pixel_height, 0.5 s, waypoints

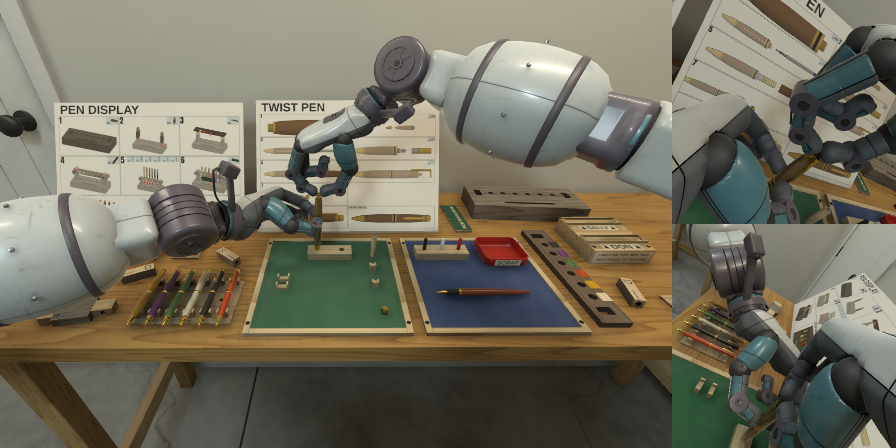R -33 279 542, -12 99 0, -99 -12 12, 0, tips 24 45 133, 27 68 136, 9 55 82. L -29 337 540, 90 42 8, 13 -10 -99, 2, tips 24 -41 133, 27 -72 135, 9 -54 82. Base. Head 0 32. Camera 420, 0 53 84, 100 0 0

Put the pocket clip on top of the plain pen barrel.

R317195139t500503499i501498499m500500501 L320221083500500500498t501497499i500503499m500500500 B500500500 E500500
